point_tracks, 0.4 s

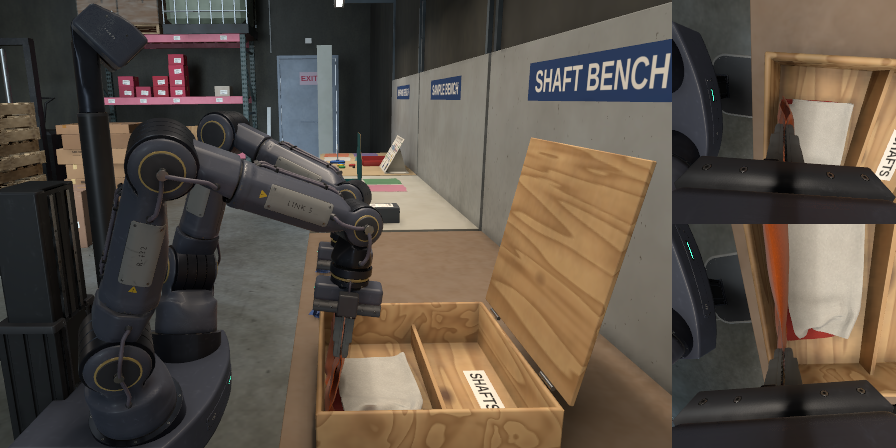R 8 213 900, -11 97 23, 99 11 2, 2. L 7 163 1109, -11 97 23, 99 11 2, 2. Base. Camera 1374, -1 -97 -23
0: (348.3, 281.6, 0.872)
1: (333.4, 346.9, 0.900)
2: (346.4, 348.3, 0.900)
10: (344.9, 245.9, 1.081)
11: (343.5, 300.9, 1.109)
12: (333.0, 299.7, 1.109)
base: (0.000, 0.000, 0.000)

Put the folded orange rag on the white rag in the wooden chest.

0: (368.8, 295.9, 0.877)
1: (351.7, 359.9, 0.905)
2: (363.1, 361.5, 0.905)
10: (361.6, 257.1, 1.087)
11: (357.2, 311.4, 1.114)
12: (347.8, 310.1, 1.114)
